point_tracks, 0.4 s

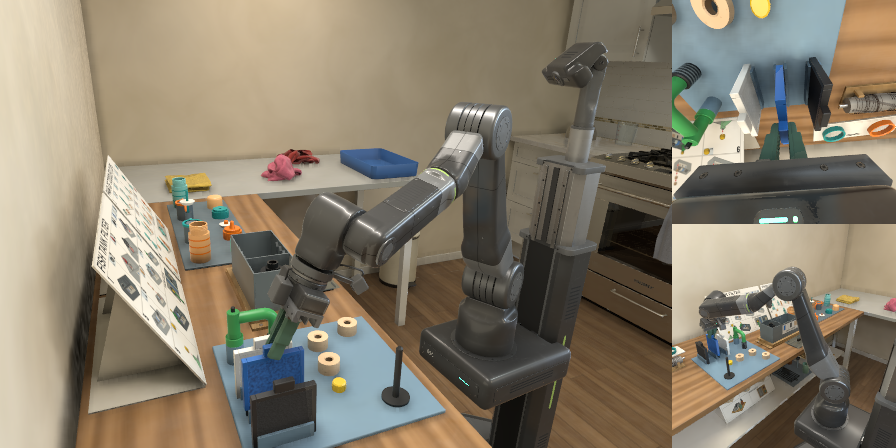R -98 196 750, -43 89 14, 39 32 -87, 11. Base. Camera 573, 3 -94 -34
0: (305.1, 280.4, 0.734)
1: (270.8, 341.7, 0.763)
2: (276.2, 352.3, 0.736)
base: (0.000, 0.000, 0.000)

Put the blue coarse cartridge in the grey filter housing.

0: (303.3, 218.9, 0.728)
1: (269.7, 284.4, 0.753)
2: (273.2, 290.0, 0.735)
